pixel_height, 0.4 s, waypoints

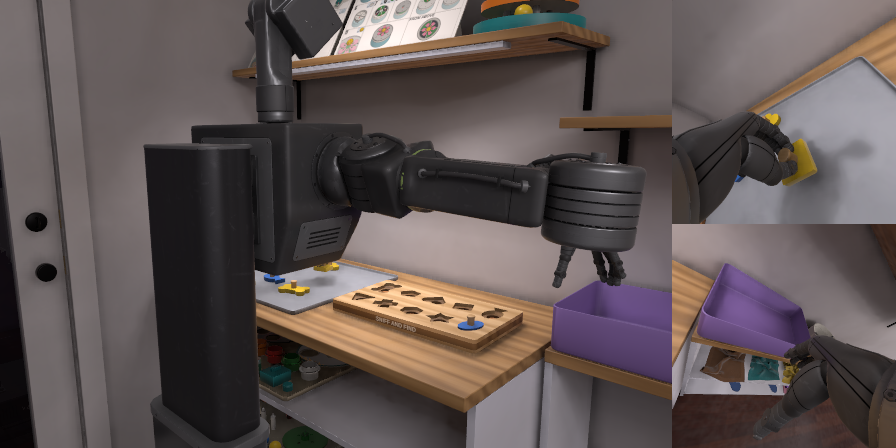R 426 262 883, 0 100 0, 97 0 24, 81, tips 13 -10 103, 18 89 104, 3 90 105, -11 90 102, -24 88 86. L -45 408 1610, 0 100 0, -35 0 -94, 9, tips 13 -29 104, 20 -52 105, 5 -51 105, -8 -34 50, -18 -33 45. Base. Camera 480, 0 18 98, 100 1 0

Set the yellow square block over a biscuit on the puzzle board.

R581279218 L353261092499542500491t501492497i500504498m500503498r500499498l500499498 B500500500
